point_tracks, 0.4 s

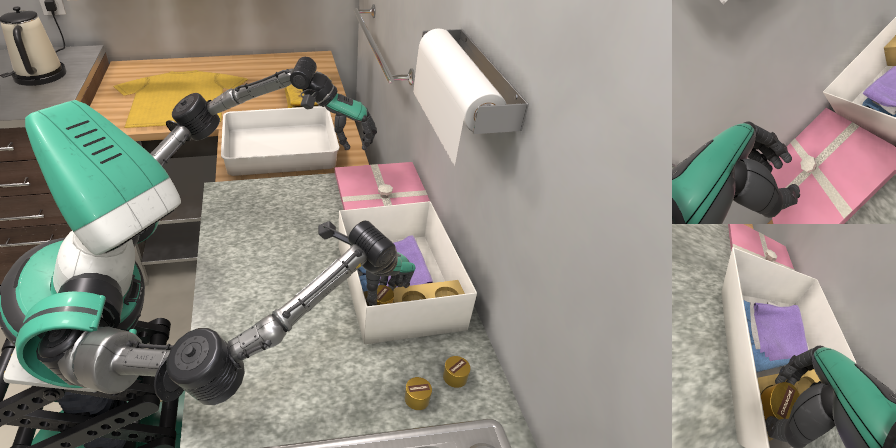R 90 142 1076, -6 83 56, 53 -45 72, 40, tips 14 15 124, 24 69 126, 7 72 125, -10 43 56, -22 42 51. L 50 -201 1344, 13 77 63, -99 5 14, 29, tips 15 -25 124, 21 -68 126, 4 -69 126, -13 -69 121, -28 -71 109. Base. Camera 890, 0 -77 -64
0: (386.6, 245.3, 1.009)
1: (372.4, 301.1, 1.055)
2: (386.5, 284.9, 1.098)
3: (0.014, 0.015, 0.124)
4: (0.024, 0.069, 0.126)
5: (0.007, 0.072, 0.125)
6: (-0.010, 0.043, 0.056)
7: (-0.022, 0.042, 0.051)
10: (349.7, 100.2, 1.269)
11: (345.4, 144.3, 1.348)
12: (364.5, 142.9, 1.341)
13: (0.015, -0.025, 0.124)
14: (0.021, -0.068, 0.126)
15: (0.004, -0.069, 0.126)
16: (-0.013, -0.069, 0.121)
17: (-0.028, -0.071, 0.109)
base: (0.000, 0.000, 0.000)

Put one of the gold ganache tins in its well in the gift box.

0: (386.4, 246.4, 1.011)
1: (374.1, 299.9, 1.062)
2: (384.7, 287.8, 1.095)
3: (0.016, 0.035, 0.120)
4: (0.022, 0.059, 0.124)
5: (0.007, 0.063, 0.122)
6: (-0.011, 0.043, 0.055)
7: (-0.022, 0.042, 0.050)
10: (349.6, 100.2, 1.269)
11: (345.5, 144.2, 1.347)
12: (364.3, 142.9, 1.341)
15: (0.004, -0.069, 0.125)
